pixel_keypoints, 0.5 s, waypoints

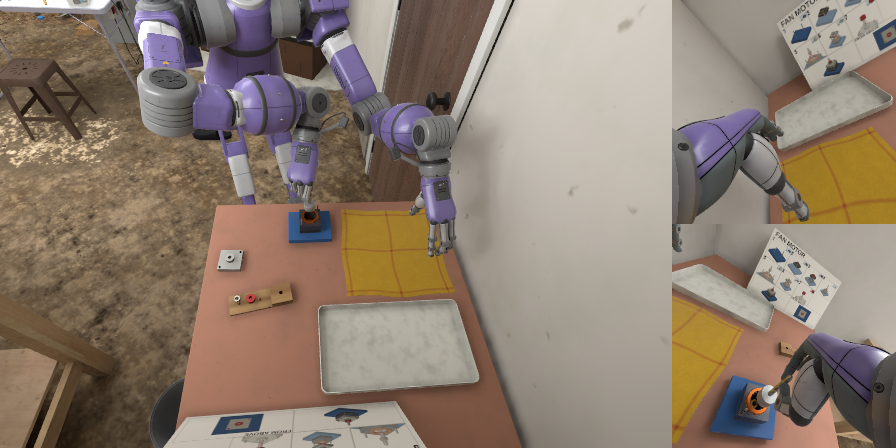R -71 -72 827, -6 61 79, -16 78 -61, 0, tips 17 35 106, 19 53 108, 7 45 63, -10 43 56. L 202 16 761, -6 60 80, -27 -78 57, 96, tips 15 12 123, 21 -106 124, 4 -106 125, -13 -107 122. Base. Camera 1564, 6 -60 -80

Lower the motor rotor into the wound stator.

R471414525472461522470470523t501507497i501494495m500500501r500500500 L601458498575481499596539498 B500500500
